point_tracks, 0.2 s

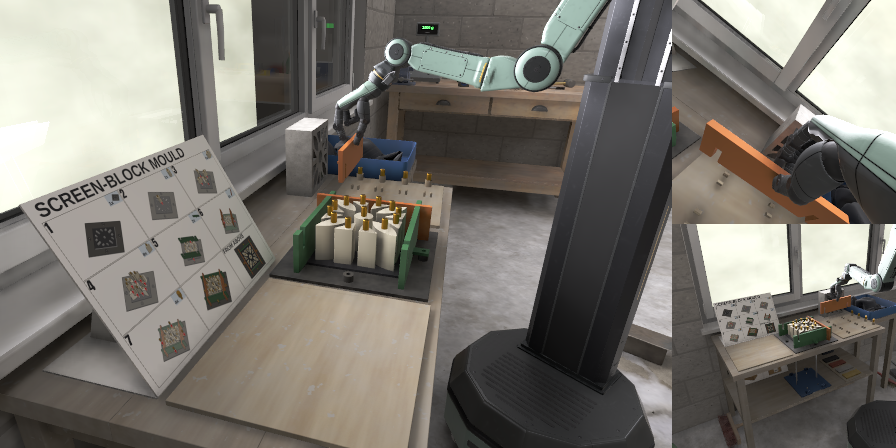R 46 -242 1285, 0 92 39, -97 -9 23, 6, tips 19 44 148, 31 70 150, 8 70 149, -14 50 69. Base. Camera 466, 2 -92 -40
0: (351.7, 94.8, 1.239)
1: (355.8, 138.3, 1.282)
2: (346.7, 137.9, 1.288)
3: (0.019, 0.044, 0.148)
4: (0.031, 0.070, 0.150)
5: (0.008, 0.070, 0.149)
6: (-0.014, 0.050, 0.069)
base: (0.000, 0.000, 0.000)

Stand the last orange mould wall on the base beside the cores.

0: (351.7, 89.5, 1.233)
1: (354.8, 133.3, 1.278)
2: (348.0, 133.0, 1.282)
3: (0.021, 0.066, 0.140)
4: (0.029, 0.059, 0.146)
5: (0.007, 0.059, 0.145)
6: (-0.013, 0.050, 0.068)
